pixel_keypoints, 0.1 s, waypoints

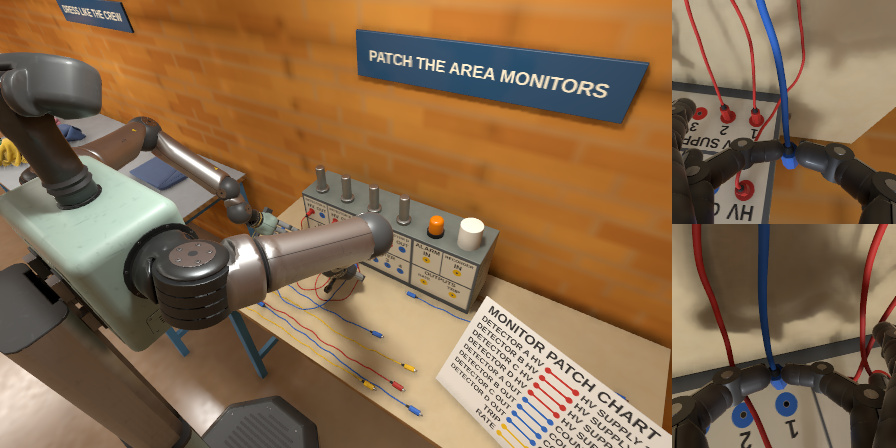R 53 165 1320, 28 19 94, -82 -45 34, 7, tips 0 -19 132, 23 77 145, 0 6 133, -23 79 145. L -197 28 1354, 44 28 85, -80 -31 51, 8, tips 0 18 130, 23 -76 146, 0 -8 132, -23 -77 146. Base. Camera 1071, -9 -73 -68

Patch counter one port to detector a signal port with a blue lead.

R507556504518562505514559503t500514492i500501500m500481487r500498501 L425496499444509497447511502t500488493i500500501m500517488r500500501 B500500500
